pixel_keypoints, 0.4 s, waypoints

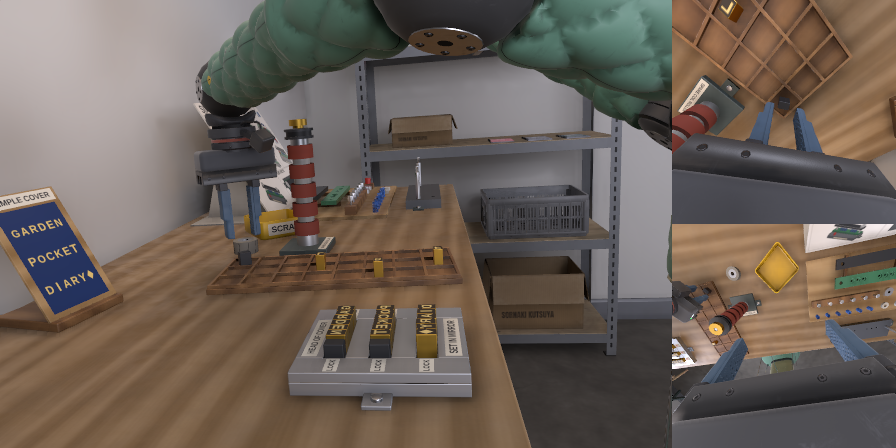R -57 -309 1064, 8 98 20, 10 -21 97, 110. L -142 7 865, 7 98 20, -90 15 -40, 29. Camera 234, -7 -98 -20

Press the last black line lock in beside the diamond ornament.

R463151500463247500474255500 L399392502392514502423506503
